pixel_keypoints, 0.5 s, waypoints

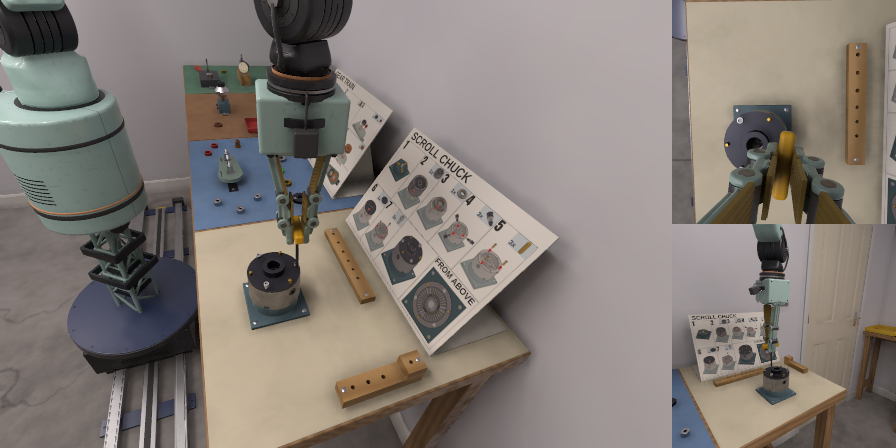R -69 8 578, -10 78 62, 97 -6 22, 14. Base. Camera 1419, 9 -78 -62

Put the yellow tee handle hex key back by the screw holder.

R462417500453502511468509489 B500500500
